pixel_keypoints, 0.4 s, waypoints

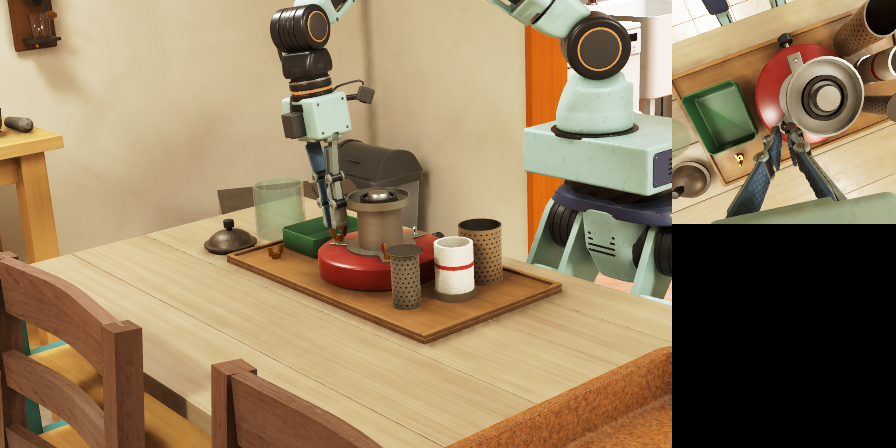R -2 -16 1623, 18 96 23, 52 11 -85, 11. Base. Camera 547, -7 -96 -29

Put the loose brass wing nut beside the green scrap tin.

R482364500498475500493483499 B500500500
